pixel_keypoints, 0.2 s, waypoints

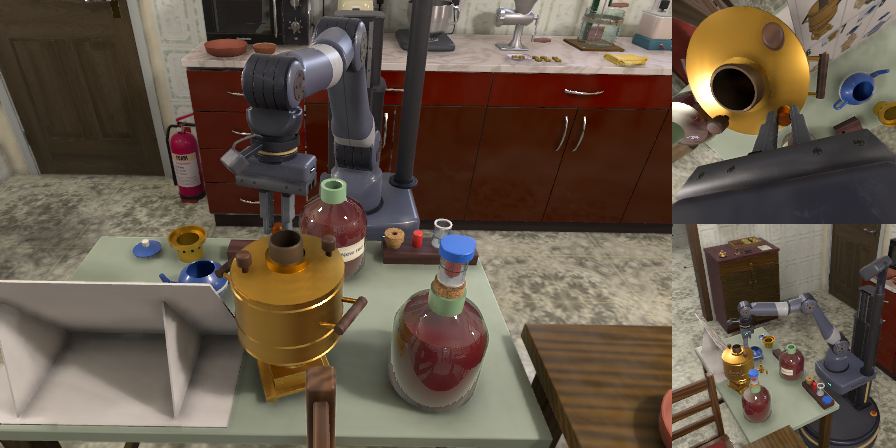R -92 5 718, -4 87 49, -96 -17 23, 20. Base. Camera 672, 1 -83 -56

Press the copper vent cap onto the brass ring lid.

R439407509448513512436510505 B500500500
